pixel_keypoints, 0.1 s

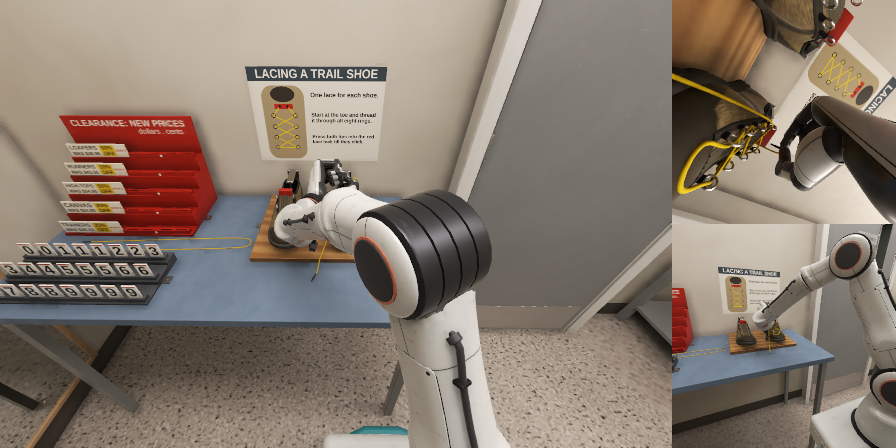R 56 -139 834, 85 -30 42, -52 -60 61, 0, tips 23 58 154, 26 75 157, 9 64 89, -14 60 80, -31 60 72. Base. Camera 587, 0 -78 -63

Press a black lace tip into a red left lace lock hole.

R483448506519437505515432505t505519489i504482488m500500500r500500500l501500500 B500500500
